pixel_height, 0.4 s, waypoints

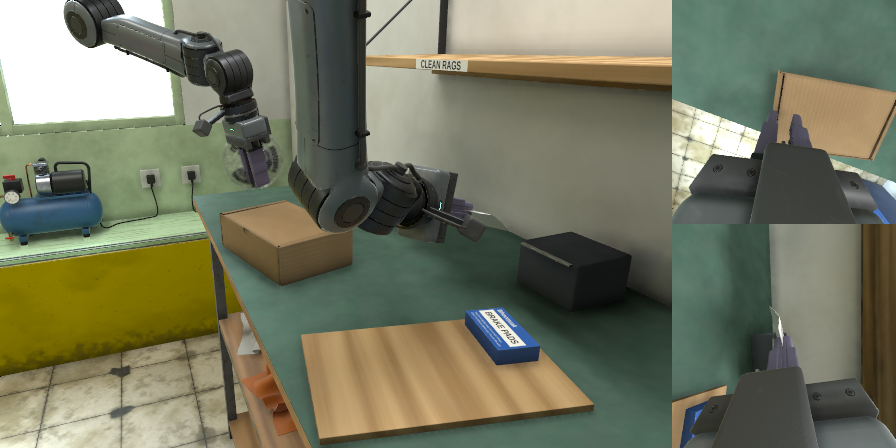R 180 229 727, 63 30 71, 19 -96 22, 0. L -159 245 1002, 17 98 12, 57 0 -82, 20. Base. Camera 378, 0 32 95, 100 1 0

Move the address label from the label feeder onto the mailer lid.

R398201150500448500499 L257177134
